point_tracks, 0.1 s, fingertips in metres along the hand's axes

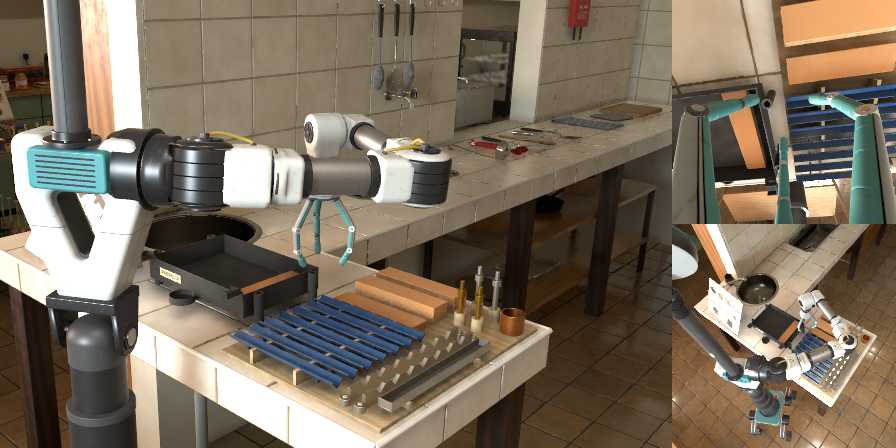R -34 76 1746, -3 95 31, 18 31 -93, 86, tips 0 -49 200, 43 25 199, -43 24 200. Base. Camera 743, 2 -95 -31
0: (321.3, 205.9, 1.708)
1: (316.4, 248.4, 1.795)
2: (324.1, 264.7, 1.696)
3 thumb: (0.000, -0.049, 0.200)
4 index: (0.043, 0.025, 0.199)
5 middle: (-0.043, 0.024, 0.200)
base: (0.000, 0.000, 0.000)

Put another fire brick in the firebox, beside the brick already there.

0: (340.5, 206.3, 1.710)
1: (339.4, 248.7, 1.798)
2: (338.9, 265.2, 1.697)
4 index: (0.043, 0.024, 0.200)
